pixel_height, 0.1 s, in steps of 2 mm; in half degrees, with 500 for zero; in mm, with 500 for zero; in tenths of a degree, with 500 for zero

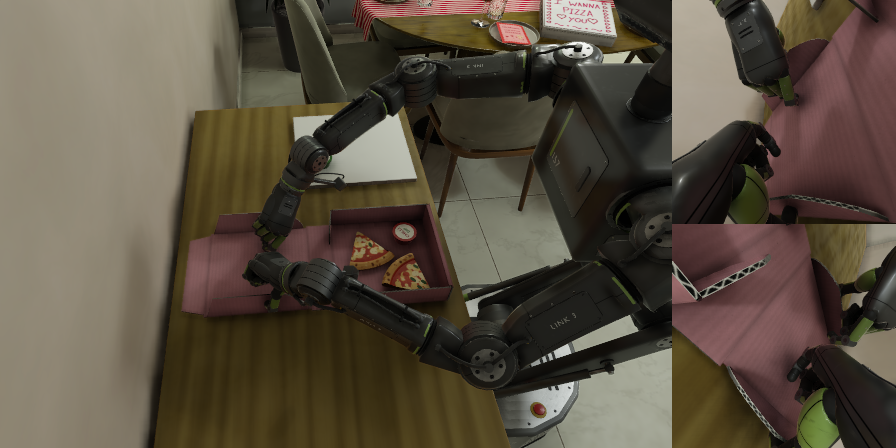R -154 871 670, -59 79 19, -4 20 -98, 37, tips 12 10 111, 15 80 112, 6 44 74, -10 40 66, -22 40 59. L -144 855 505, -47 88 -10, 45 14 -88, 39, tips 10 -9 112, 15 -82 113, 6 -43 75, -10 -40 66, -21 -39 60. Base. Camera 1683, 1 78 62, 100 -1 0

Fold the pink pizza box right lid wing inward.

R265233405502499499502t496503499i501511503m500500501r500500500l501500500 L260285411512491498485t503495499i500500500m500499500r500500500l500500500
